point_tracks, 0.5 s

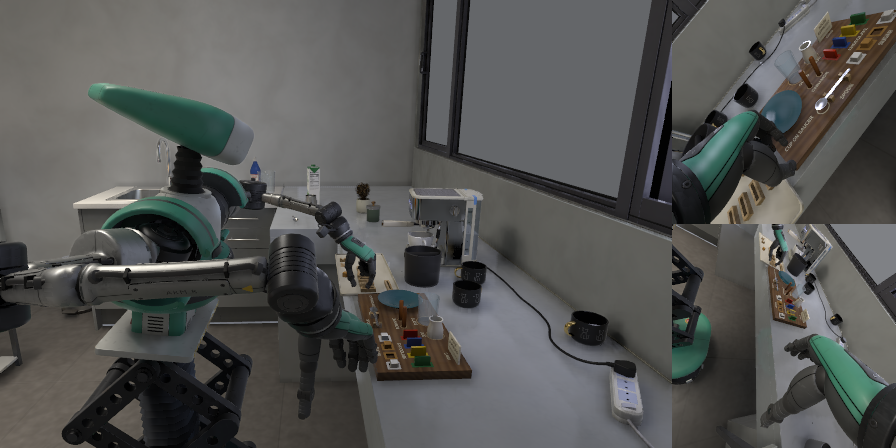R -12 213 584, -1 97 25, 45 -22 87, 96, tips 15 -12 123, 21 106 124, 4 106 125, -13 107 122, -28 104 102. L 72 171 1254, 0 97 25, -95 -8 31, 13, tips 15 -27 124, 15 -67 125, 6 -44 74, -10 -40 66, -21 -39 59. Base. Camera 1395, 1 -97 -25
0: (326.4, 299.2, 0.553)
1: (303.8, 407.1, 0.533)
2: (344.5, 360.4, 0.634)
3: (0.015, -0.012, 0.123)
4: (0.021, 0.106, 0.124)
5: (0.004, 0.106, 0.125)
6: (-0.013, 0.107, 0.122)
7: (-0.028, 0.104, 0.102)
10: (360.6, 242.5, 1.224)
11: (354.3, 281.7, 1.259)
12: (365.5, 283.1, 1.248)
13: (0.015, -0.027, 0.124)
14: (0.015, -0.067, 0.125)
15: (0.006, -0.044, 0.074)
16: (-0.010, -0.040, 0.066)
17: (-0.021, -0.039, 0.059)
base: (0.000, 0.000, 0.000)

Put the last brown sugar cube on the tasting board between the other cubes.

0: (326.5, 299.3, 0.553)
1: (303.9, 407.3, 0.533)
2: (344.6, 360.6, 0.634)
10: (350.5, 232.5, 1.343)
11: (345.3, 268.4, 1.379)
12: (355.1, 270.0, 1.365)
14: (0.015, -0.066, 0.125)
15: (0.006, -0.043, 0.074)
